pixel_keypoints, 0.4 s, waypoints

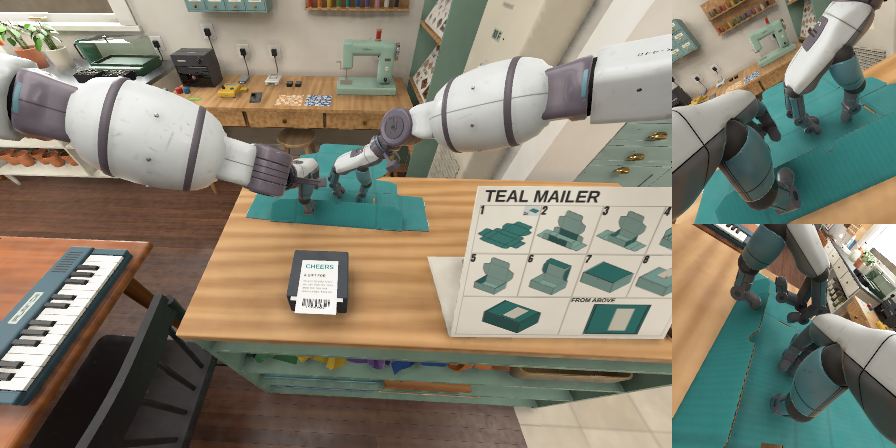R 41 -91 745, 1 64 77, -95 -24 21, 37, tips 21 29 153, 30 87 154, 6 86 154. L -62 -76 702, 15 54 83, -10 84 -53, 28, tips 24 -25 133, 24 -93 135, 8 -54 93. Base. Head 2 49. Camera 520, 0 -66 -75

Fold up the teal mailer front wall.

R514417531519467529507462524t509506500i500501500m500500500 L462427453473487450477463461t500500500i500500500m500500501 E501500
